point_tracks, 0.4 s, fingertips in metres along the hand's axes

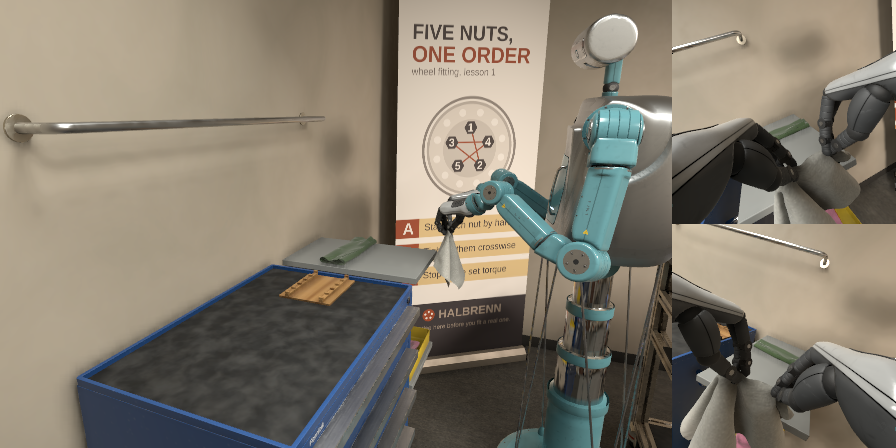R 377 2 1434, -37 93 -7, -89 -32 33, 0, tips 11 48 122, 21 47 124, 4 57 127. L 347 17 1371, -2 74 67, 89 32 -33, 0, tips 17 -40 125, 22 -54 126, 4 -52 126. Base. Camera 1439, -1 -97 -24
0: (463.3, 189.6, 1.443)
1: (453.6, 224.6, 1.431)
2: (447.6, 222.6, 1.437)
3 thumb: (0.011, 0.048, 0.122)
4 index: (0.021, 0.047, 0.124)
5 middle: (0.004, 0.057, 0.127)
10: (454.3, 198.7, 1.290)
11: (449.7, 229.6, 1.368)
12: (443.4, 227.5, 1.374)
13 thumb: (0.017, -0.040, 0.125)
14 index: (0.022, -0.054, 0.126)
15 middle: (0.004, -0.052, 0.126)
base: (0.000, 0.000, 0.000)

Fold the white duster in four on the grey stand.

0: (461.7, 182.7, 1.439)
1: (451.9, 217.7, 1.428)
2: (445.9, 215.7, 1.434)
3 thumb: (0.017, 0.055, 0.120)
4 index: (0.020, 0.044, 0.122)
5 middle: (0.005, 0.049, 0.124)
10: (452.5, 191.1, 1.287)
11: (447.9, 222.5, 1.364)
12: (441.6, 220.5, 1.371)
13 thumb: (0.017, -0.055, 0.120)
14 index: (0.021, -0.043, 0.122)
15 middle: (0.004, -0.047, 0.123)
